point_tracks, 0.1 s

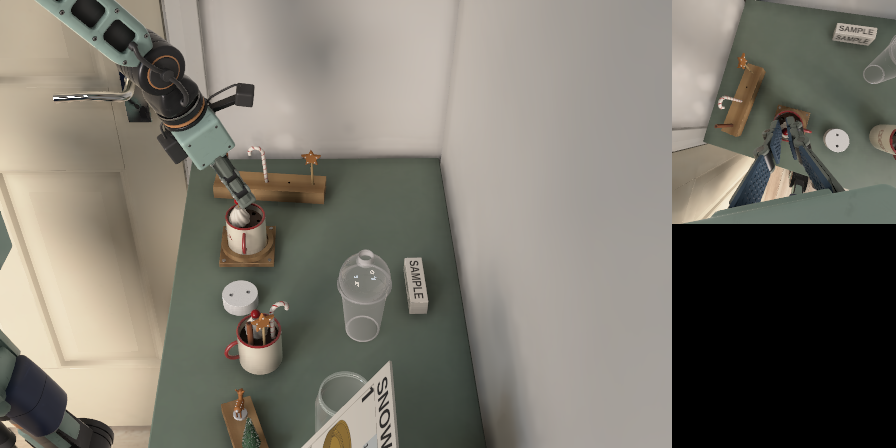R -142 -48 1298, 31 54 79, 51 61 -61, 11. Camera 1842, 1 -72 -69
0: (204.6, 141.3, 1.203)
1: (234.4, 184.6, 1.307)
2: (243.8, 196.9, 1.288)

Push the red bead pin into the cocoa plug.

0: (204.0, 141.1, 1.204)
1: (235.8, 186.7, 1.305)
2: (241.8, 194.6, 1.292)
